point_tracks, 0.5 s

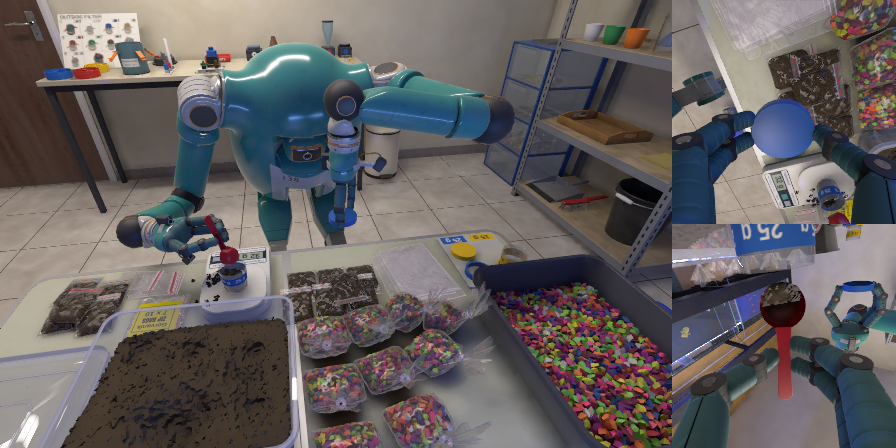R -237 27 691, 91 4 -41, 36 -58 73, 8, tips 0 -13 144, 12 13 147, -12 12 146. L 15 -23 752, 1 83 56, -15 55 -82, 53, tips 0 35 146, 12 -35 146, -12 -35 147. Base. Camera 576, -1 -83 -56
0: (170.5, 233.3, 0.741)
1: (210.0, 241.2, 0.681)
2: (218.8, 232.4, 0.702)
3: (0.000, -0.013, 0.144)
4: (0.012, 0.013, 0.147)
5: (-0.012, 0.012, 0.146)
10: (342.5, 159.9, 0.685)
11: (339.7, 221.5, 0.722)
12: (344.4, 203.4, 0.782)
13: (0.000, 0.035, 0.146)
14: (0.012, -0.035, 0.146)
15: (-0.012, -0.035, 0.147)
base: (0.000, 0.000, 0.000)

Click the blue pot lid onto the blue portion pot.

0: (170.8, 235.9, 0.746)
1: (210.2, 240.0, 0.686)
2: (216.4, 233.8, 0.701)
3: (0.000, 0.010, 0.132)
4: (0.012, -0.005, 0.138)
5: (-0.012, -0.009, 0.135)
10: (342.5, 159.9, 0.685)
11: (340.2, 219.5, 0.728)
12: (344.0, 205.1, 0.776)
13: (0.000, 0.021, 0.143)
14: (0.012, -0.023, 0.144)
15: (-0.012, -0.024, 0.145)
